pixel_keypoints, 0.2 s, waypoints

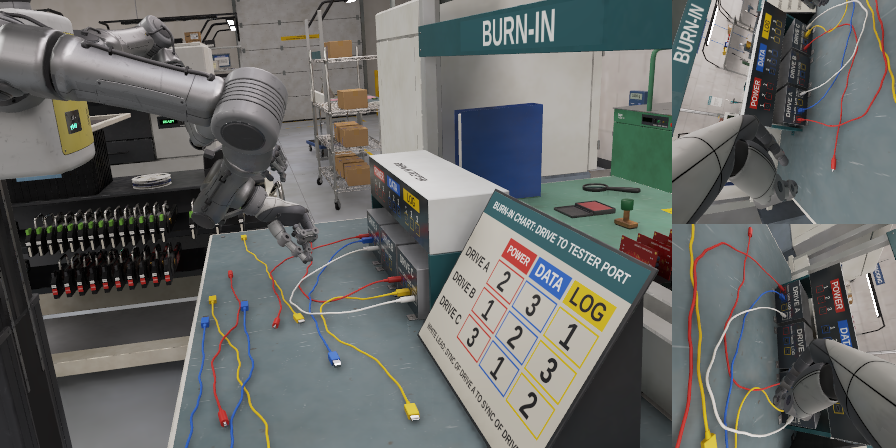R -64 68 1249, 50 85 -16, 66 -25 71, 0, tips 18 45 134, 19 57 135, 6 47 77, -11 43 69. L -169 -131 1640, 33 63 70, -88 -7 47, 12, tips 15 -30 134, 17 -71 136, 7 -47 80, -11 -44 71. Base. Camera 523, -7 -96 -28

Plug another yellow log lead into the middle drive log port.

R443476494460552486473546492t497482500i497518500m500500503r500500501 L421384500436429499443430501t500500500i500500500m500500500r500500499 B500500500
